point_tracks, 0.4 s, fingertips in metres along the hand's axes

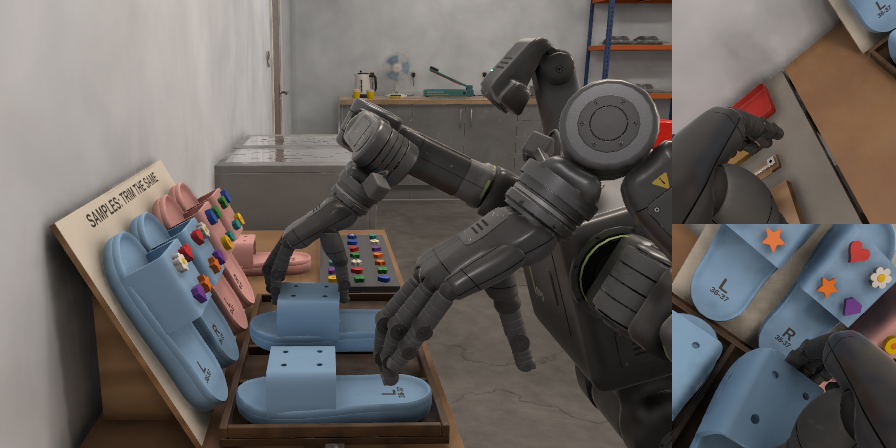R -36 98 929, 1 97 24, -100 1 -1, 77, tips 16 1 125, 21 94 126, 4 92 125, -13 94 121, -28 91 108. L 104 116 566, 0 97 24, 100 -1 2, 96, tips 15 12 123, 21 -106 124, 4 -106 125, -13 -107 122, -28 -104 102. Base. Camera 432, 0 -97 -24
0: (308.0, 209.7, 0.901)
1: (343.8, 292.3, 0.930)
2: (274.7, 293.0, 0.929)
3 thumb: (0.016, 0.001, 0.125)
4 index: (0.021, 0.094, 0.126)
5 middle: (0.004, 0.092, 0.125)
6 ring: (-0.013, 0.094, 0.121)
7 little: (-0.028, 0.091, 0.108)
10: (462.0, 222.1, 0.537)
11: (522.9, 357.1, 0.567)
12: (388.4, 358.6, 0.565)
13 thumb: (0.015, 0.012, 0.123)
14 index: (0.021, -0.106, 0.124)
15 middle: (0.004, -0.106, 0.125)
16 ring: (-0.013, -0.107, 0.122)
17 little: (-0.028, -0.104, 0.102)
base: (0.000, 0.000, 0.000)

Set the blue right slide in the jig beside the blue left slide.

0: (301.9, 226.9, 0.907)
1: (332.2, 308.7, 0.936)
2: (274.1, 309.2, 0.935)
3 thumb: (0.016, 0.019, 0.126)
4 index: (0.021, 0.085, 0.126)
5 middle: (0.005, 0.088, 0.125)
6 ring: (-0.012, 0.090, 0.122)
10: (462.0, 221.9, 0.537)
11: (522.9, 357.0, 0.567)
12: (388.3, 358.5, 0.564)
